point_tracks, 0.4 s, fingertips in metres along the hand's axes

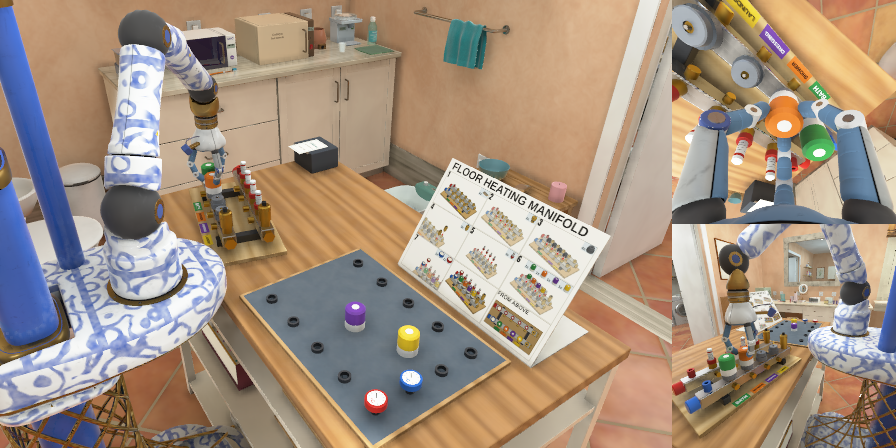R -346 -133 1485, -3 85 52, -57 -44 69, 38, tips 0 -27 146, 23 13 146, -24 14 146. Base. Camera 801, 1 -85 -52
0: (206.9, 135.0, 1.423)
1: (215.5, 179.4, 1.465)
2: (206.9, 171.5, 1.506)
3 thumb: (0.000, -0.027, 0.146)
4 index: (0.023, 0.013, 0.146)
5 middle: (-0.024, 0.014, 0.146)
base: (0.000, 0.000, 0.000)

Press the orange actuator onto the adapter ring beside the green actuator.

0: (206.9, 134.3, 1.422)
1: (216.1, 179.1, 1.463)
2: (206.5, 170.3, 1.507)
3 thumb: (0.000, -0.030, 0.146)
4 index: (0.027, 0.015, 0.146)
5 middle: (-0.027, 0.016, 0.146)
